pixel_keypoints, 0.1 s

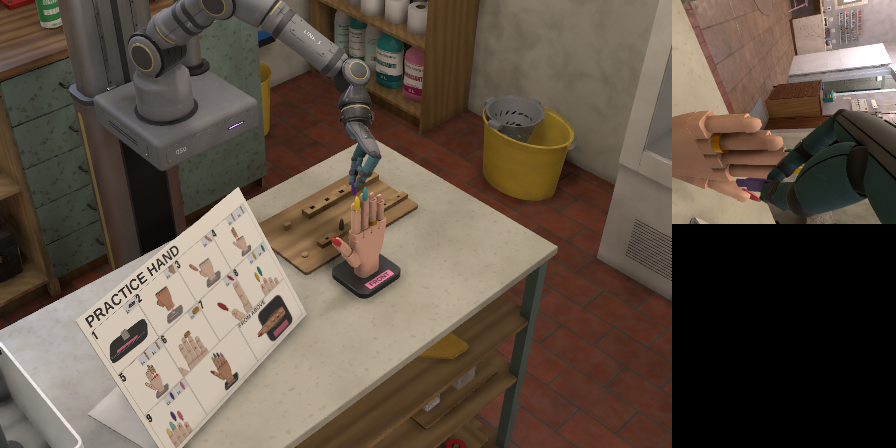R 39 -86 1733, -37 91 19, 62 39 -68, 0, tips 12 33 105, 14 46 105, 6 37 56. Base. Camera 1251, 0 -77 -63

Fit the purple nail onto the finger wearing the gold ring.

R555338474529420474535426474t501505498i500494498m500500500
